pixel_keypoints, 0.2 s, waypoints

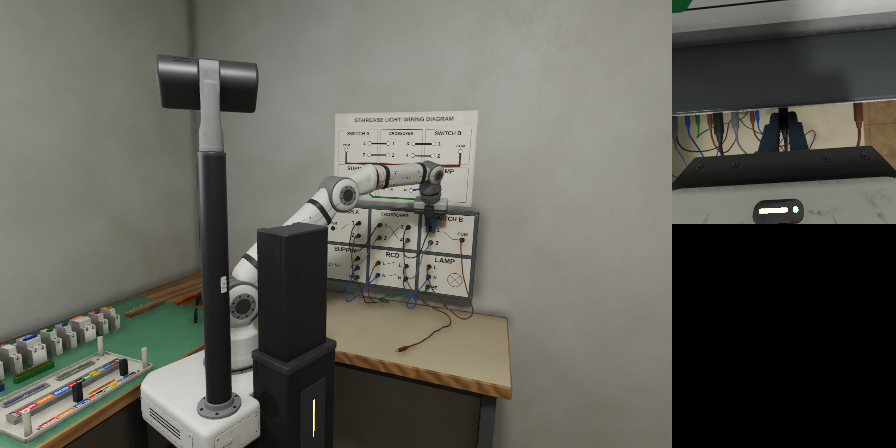R 344 18 1435, 13 85 52, 93 8 -36, 11. Base. Camera 556, 2 -99 -16

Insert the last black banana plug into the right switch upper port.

R593464498587505501599507498 B500500500
